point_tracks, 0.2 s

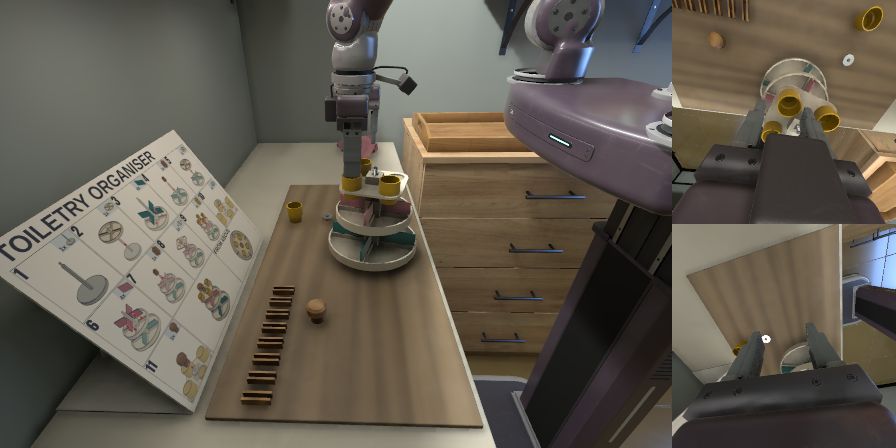R 58 -216 833, 3 85 52, 99 4 -11, 59. L 30 -109 603, 2 85 53, 8 -53 85, 51. Base. Camera 449, -2 -85 -52
0: (358.6, 85.4, 0.770)
1: (342.3, 136.4, 0.838)
2: (374.0, 136.7, 0.829)
10: (352.4, 92.5, 0.539)
11: (352.4, 155.5, 0.633)
12: (350.9, 170.3, 0.573)
base: (0.000, 0.000, 0.000)

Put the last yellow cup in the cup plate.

0: (340.1, 97.4, 0.762)
1: (325.3, 147.4, 0.833)
2: (356.6, 149.2, 0.817)
10: (355.1, 84.7, 0.496)
11: (354.9, 153.6, 0.590)
12: (353.5, 169.3, 0.529)
